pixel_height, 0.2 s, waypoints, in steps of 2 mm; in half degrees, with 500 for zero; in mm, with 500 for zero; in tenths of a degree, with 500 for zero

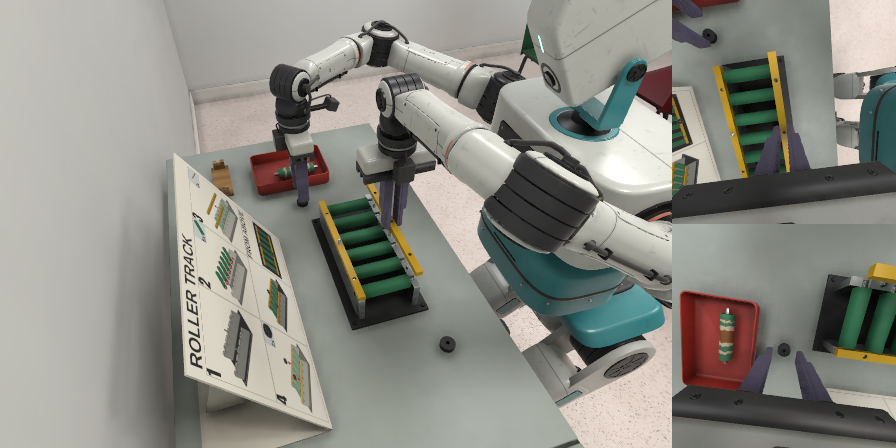R -97 646 781, 0 100 0, 29 0 -96, 42. L 92 590 618, 1 100 0, 96 -1 28, 12. Base. Camera 1495, -2 70 72, 100 3 0

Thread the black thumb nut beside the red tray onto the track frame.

R301194416 L390220450500500500488 B500500500
